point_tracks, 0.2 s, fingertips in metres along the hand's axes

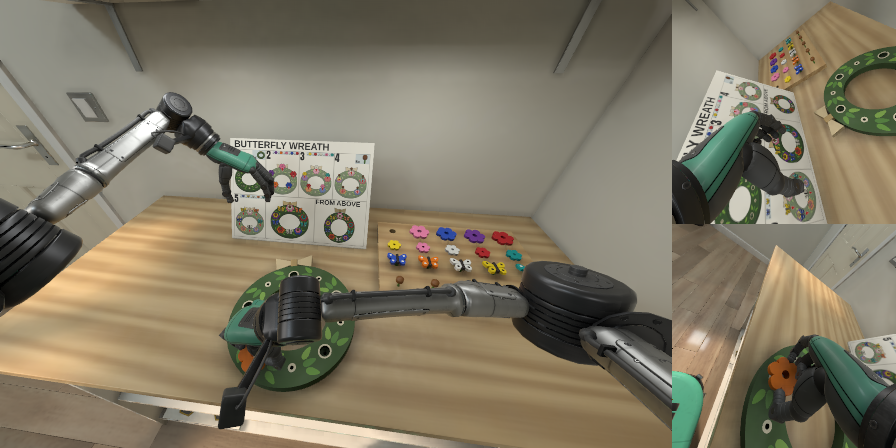R -142 237 406, 1 78 62, -92 -24 31, 28, tips 17 18 107, 16 77 108, 6 45 62, -10 43 56, -22 42 50. L -221 -68 568, 1 77 63, -100 6 -7, 78, tips 15 0 124, 21 -93 125, 4 -93 125, -12 -93 122, -27 -91 108. Base. Head 3 32. Camera 481, -1 -78 -63
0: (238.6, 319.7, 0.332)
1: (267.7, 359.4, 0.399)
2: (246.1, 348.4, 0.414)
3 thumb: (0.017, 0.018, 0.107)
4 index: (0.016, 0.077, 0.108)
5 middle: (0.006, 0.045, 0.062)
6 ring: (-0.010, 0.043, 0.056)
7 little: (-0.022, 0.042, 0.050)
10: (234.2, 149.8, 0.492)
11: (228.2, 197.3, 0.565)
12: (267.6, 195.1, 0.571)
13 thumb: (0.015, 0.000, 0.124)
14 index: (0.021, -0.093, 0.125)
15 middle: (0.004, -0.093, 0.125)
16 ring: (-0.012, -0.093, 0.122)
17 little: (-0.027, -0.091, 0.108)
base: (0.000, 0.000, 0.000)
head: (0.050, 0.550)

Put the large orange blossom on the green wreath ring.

0: (243.3, 321.9, 0.340)
1: (265.6, 360.5, 0.407)
2: (250.7, 353.2, 0.417)
3 thumb: (0.016, 0.025, 0.105)
4 index: (0.017, 0.070, 0.106)
10: (234.4, 149.8, 0.492)
11: (228.3, 197.3, 0.565)
12: (267.8, 195.1, 0.571)
17 little: (-0.027, -0.095, 0.107)
